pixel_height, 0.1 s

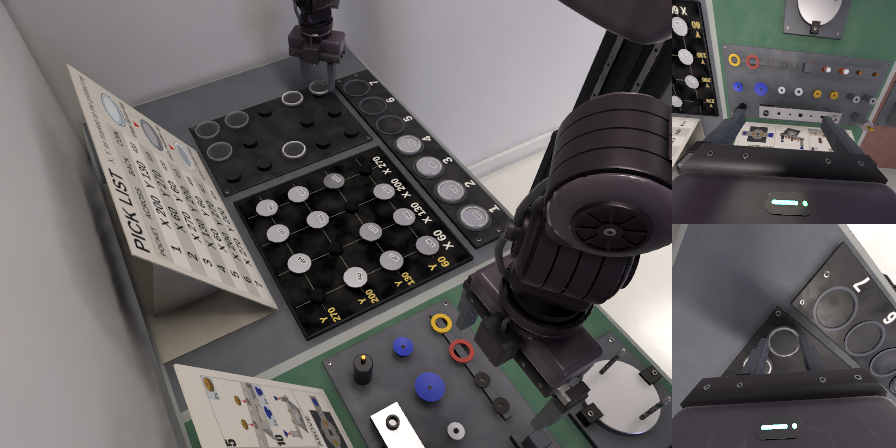R -51 704 953, 0 100 0, 96 0 -29, 45. L 160 506 211, 0 100 0, 47 0 -88, 110. Base. Camera 742, -2 79 62, 100 2 0

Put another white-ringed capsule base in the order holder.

R323079051500500500494 L503365237500500500500 B500500500
